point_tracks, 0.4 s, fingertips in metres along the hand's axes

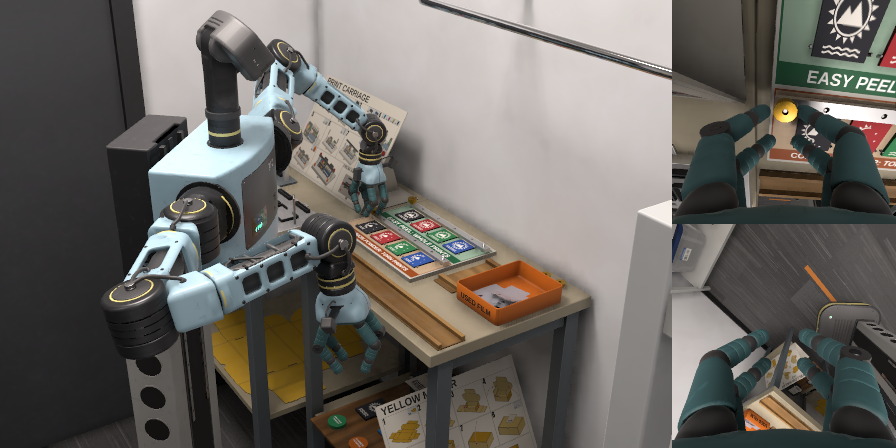R 29 219 1432, 19 90 39, -95 7 29, 30, tips 19 -23 131, 19 23 131, -19 23 131, -19 -23 131. L 84 -40 2325, -2 91 42, 60 35 -72, 27, tips 19 21 131, 19 -22 132, -19 -17 130, -19 16 129. Base. Camera 1018, -2 -90 -44
0: (339.0, 293.8, 1.385)
1: (367.5, 357.7, 1.425)
2: (337.8, 358.4, 1.440)
3 thumb: (0.019, -0.023, 0.131)
4 index: (0.019, 0.023, 0.131)
5 middle: (-0.019, 0.023, 0.131)
6 ring: (-0.019, -0.023, 0.131)
10: (368.8, 165.3, 2.274)
11: (372.6, 210.9, 2.308)
12: (361.5, 205.0, 2.341)
13 thumb: (0.019, 0.021, 0.131)
14 index: (0.019, -0.022, 0.132)
15 middle: (-0.019, -0.017, 0.130)
16 ring: (-0.019, 0.016, 0.129)
base: (0.000, 0.000, 0.000)

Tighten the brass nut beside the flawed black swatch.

0: (338.9, 294.0, 1.385)
1: (367.5, 357.8, 1.425)
2: (337.7, 358.5, 1.440)
4 index: (0.019, 0.024, 0.131)
10: (373.7, 167.2, 2.264)
11: (382.3, 209.0, 2.319)
12: (364.4, 209.9, 2.315)
13 thumb: (0.019, 0.022, 0.131)
15 middle: (-0.019, -0.021, 0.131)
16 ring: (-0.019, 0.021, 0.130)
